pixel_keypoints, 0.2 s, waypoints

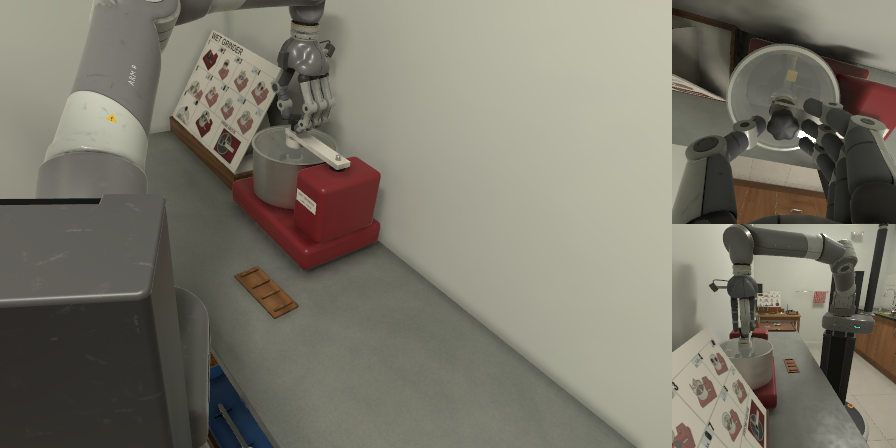R -88 -249 1077, -12 81 57, 74 45 -49, 48, tips 0 -37 176, 30 34 178, 0 34 178, -30 34 178. Base. Camera 691, 12 -81 -57

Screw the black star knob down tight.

R465260500446333490477343511t500500500i500500500m500500500r500500500 B500500500
